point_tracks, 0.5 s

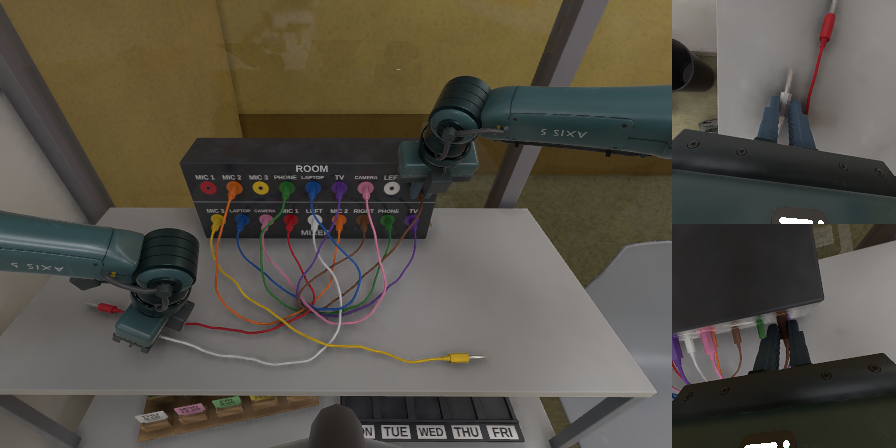R 153 -59 586, 1 37 93, 100 -1 -1, 12. L -292 169 509, -47 61 64, 18 -64 75, 13. Base. Head 0 41. Camera 1282, 0 -75 -66
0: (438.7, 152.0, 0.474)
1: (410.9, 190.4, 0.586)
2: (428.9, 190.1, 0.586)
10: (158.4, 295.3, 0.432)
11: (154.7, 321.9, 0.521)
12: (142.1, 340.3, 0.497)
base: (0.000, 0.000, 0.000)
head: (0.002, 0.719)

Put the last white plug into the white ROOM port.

0: (438.9, 153.7, 0.473)
1: (407.9, 190.2, 0.586)
2: (431.5, 189.9, 0.585)
10: (156.2, 290.3, 0.427)
11: (150.6, 321.5, 0.511)
12: (142.5, 333.1, 0.496)
